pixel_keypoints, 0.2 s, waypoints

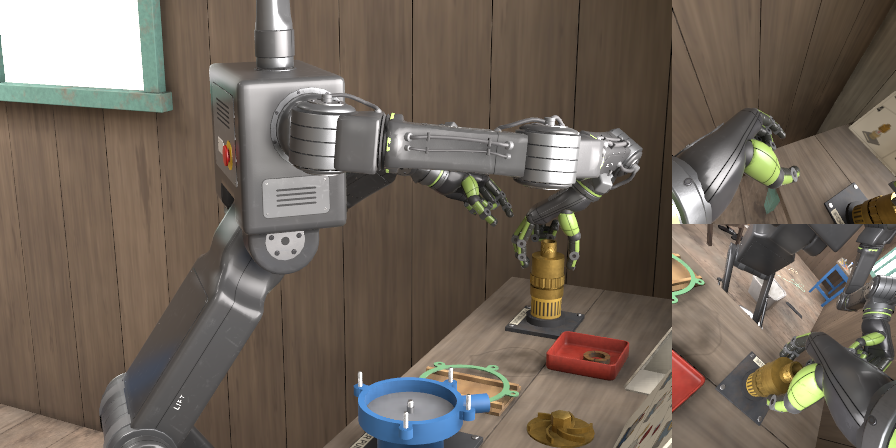R 371 64 1677, 2 96 29, -96 -7 29, 62, tips 15 8 125, 24 85 125, 7 85 125, -10 40 66, -22 39 59. L 319 -17 1862, 60 77 -22, -60 24 -76, 32, tips 15 -14 124, 15 -80 125, 6 -44 74, -10 -40 66, -22 -39 60. Base. Camera 641, -2 -96 -27

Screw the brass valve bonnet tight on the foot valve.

R711454501731552507687554494t500500500i500500500m500500500r500500500l500500499 L623416500654490499668480501t500500500i500499500m500500500r500500499l500500500 B500500500
